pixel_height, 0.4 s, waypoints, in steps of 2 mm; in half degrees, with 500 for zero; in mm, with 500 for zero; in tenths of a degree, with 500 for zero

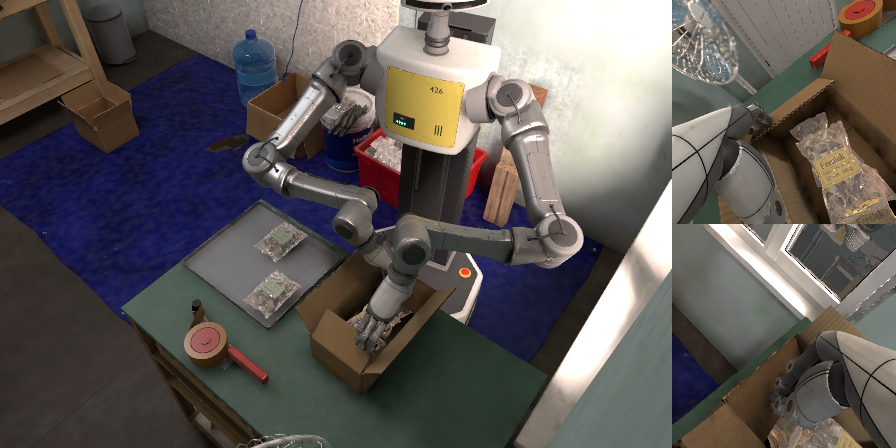R 115 1140 840, 0 100 0, 90 0 -44, 0, tips 18 45 134, 25 54 135, 6 53 134, -11 56 132. L 90 1085 697, 16 97 19, 63 -25 73, 104, tips 6 39 115, 25 -142 112, 6 -143 112, -12 -143 108. Base. Camera 2003, -2 73 68, 100 3 0

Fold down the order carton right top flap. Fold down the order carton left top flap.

R390275441500500500501t502516494i498491496m500496498r500500500 L385316459501500499500t500501499i499502501m501503501r500500500 B500500500
